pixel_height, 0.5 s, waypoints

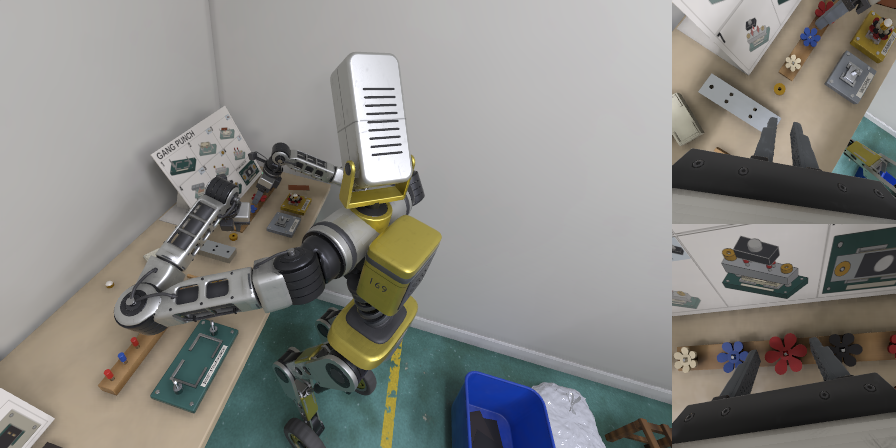R -196 750 985, -39 92 5, 11 0 99, 69. L -218 658 698, -5 91 42, 99 1 11, 20. Base. Camera 787, 9 65 75, 99 -13 0

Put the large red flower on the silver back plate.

R258194034500500500483 L232226129500502500500 B500500500
